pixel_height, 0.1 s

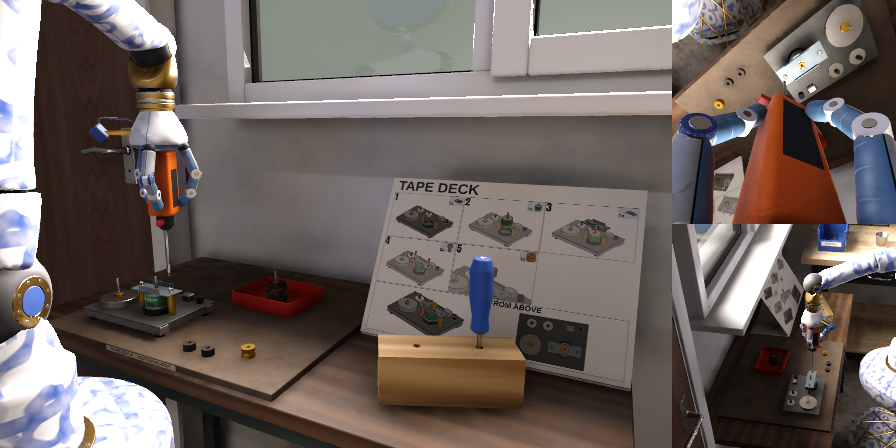R -294 134 847, 0 100 0, 8 0 100, 41, tips 0 -26 146, 27 16 146, -25 14 146. Base. Camera 377, 0 20 98, 100 1 0

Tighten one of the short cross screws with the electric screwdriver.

R163204236501500501485t500523489i469484483m530485483 B500500500
